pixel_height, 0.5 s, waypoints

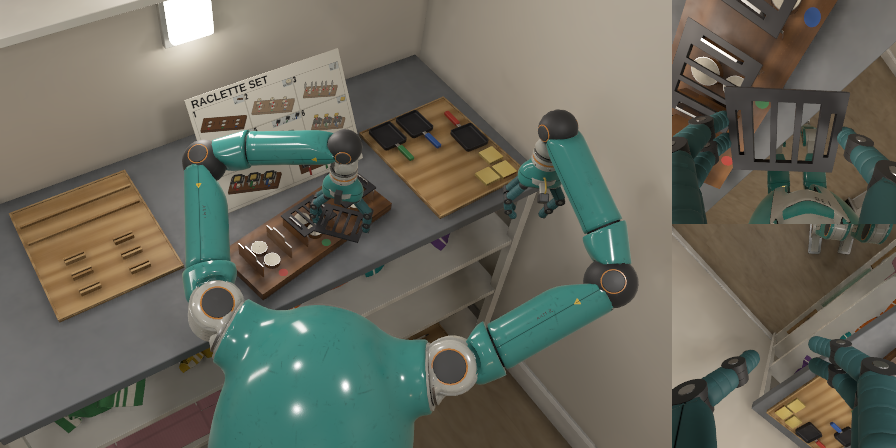R 454 1176 1047, 0 100 1, -100 0 9, 46, tips 0 -32 145, 12 31 146, -12 31 147. L 65 1305 1115, 1 100 0, 95 -1 -30, 98, tips 0 59 146, 12 -56 147, -12 -56 147. Base. Camera 1431, 3 76 65, 100 -4 0

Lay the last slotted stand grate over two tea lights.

R528210254500500500501t500500500i500500500m500500500 L341220126500500500486t500478500i500518500m500517500 B526442637
